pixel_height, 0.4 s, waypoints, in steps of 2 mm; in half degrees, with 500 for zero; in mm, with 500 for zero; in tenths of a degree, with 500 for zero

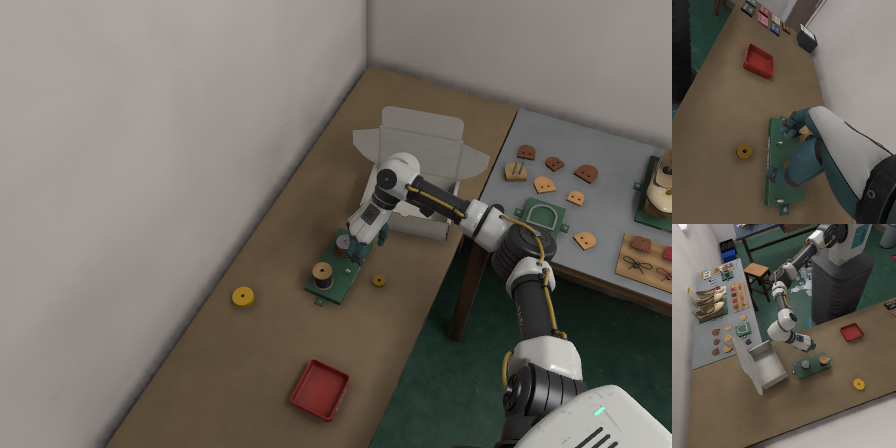R 32 1135 725, 0 100 0, -75 0 -66, 57, tips 15 11 124, 24 83 126, 6 83 125, -10 41 64, -22 39 58. Base. Camera 2051, -3 82 58, 100 4 0

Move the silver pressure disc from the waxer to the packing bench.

R351236459499534500501t500500500i500501500m500500500r500500501l501501500 B500500500
